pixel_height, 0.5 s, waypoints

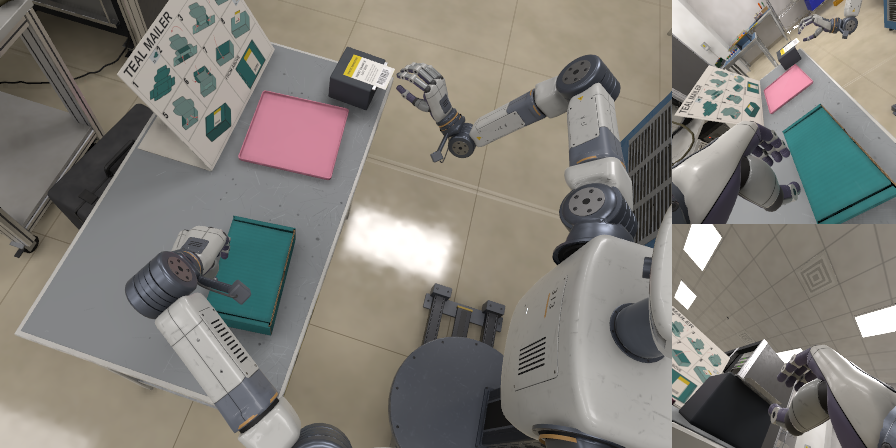R 234 918 861, -80 9 60, -9 -100 3, 32, tips 15 23 124, 21 70 126, 4 71 125, -12 71 122, -28 73 109. L -156 834 321, 1 100 2, -18 2 -98, 36, tips 15 -21 125, 21 -72 125, 4 -73 125, -12 -73 122, -27 -75 109. Base. Camera 994, 6 89 44, 100 -7 0

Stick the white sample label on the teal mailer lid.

R389078074500500500501t500500500i500500500l500500500 L216265160500500500501t500500500i500500500m500501500r500500500l500499500
